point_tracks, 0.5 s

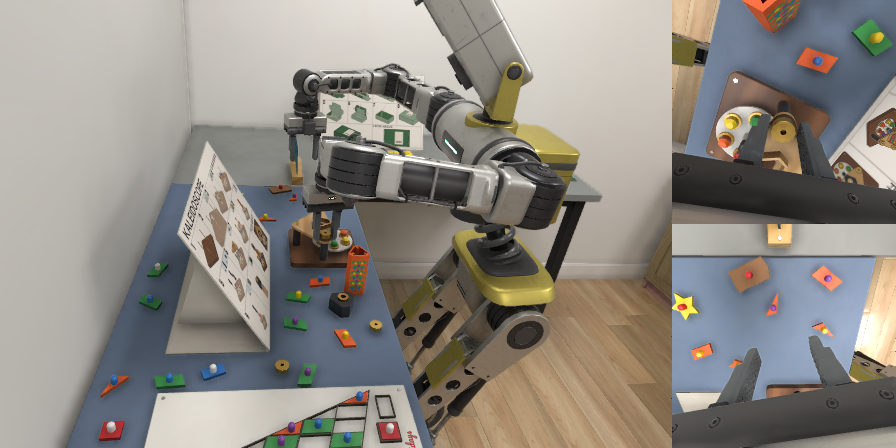R -93 -195 1389, -8 87 49, 94 -10 33, 56. L -26 23 1146, -9 86 50, -94 9 -33, 32. Base. Camera 675, 9 -87 -49
0: (304.7, 114.0, 1.330)
1: (289.8, 155.6, 1.376)
2: (315.3, 154.2, 1.402)
10: (328.4, 186.9, 1.087)
11: (313.6, 233.6, 1.137)
12: (334.6, 231.4, 1.155)
base: (0.000, 0.000, 0.000)

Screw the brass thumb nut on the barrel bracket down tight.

0: (304.7, 113.8, 1.330)
1: (289.7, 155.4, 1.376)
2: (315.3, 154.0, 1.401)
10: (328.3, 186.3, 1.086)
11: (322.2, 237.6, 1.123)
12: (326.1, 226.6, 1.168)
